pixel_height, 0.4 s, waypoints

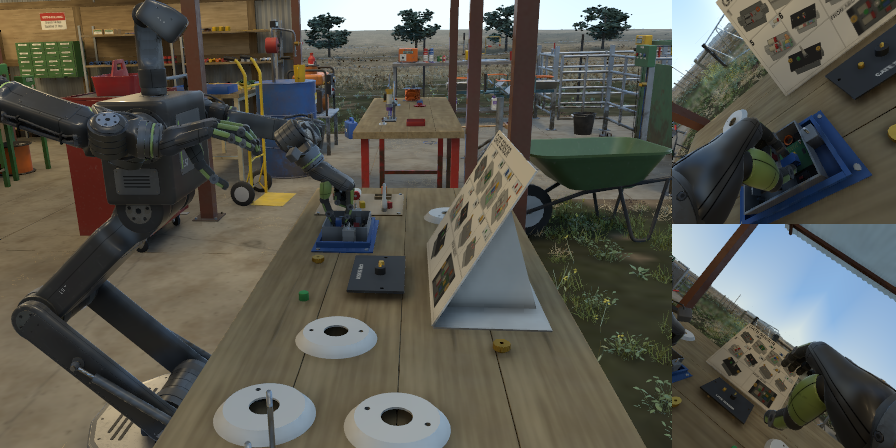R -181 215 1088, 69 71 11, 71 -70 10, 70, tips 15 5 125, 21 89 126, 4 89 125, -12 90 122, -27 91 108. L -4 411 1404, 1 100 -2, -100 2 9, 2, tips 17 -35 124, 17 -59 125, 7 -45 63, -10 -43 56, -22 -42 51. Base. Camera 460, -1 29 96, 100 3 0

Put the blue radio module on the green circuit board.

R237165245500500500499t500500500i500500500m500500500r500500500l500500500 L338222039500498500498t500488496i501511496m500500500r500500500l500500500 B500499500
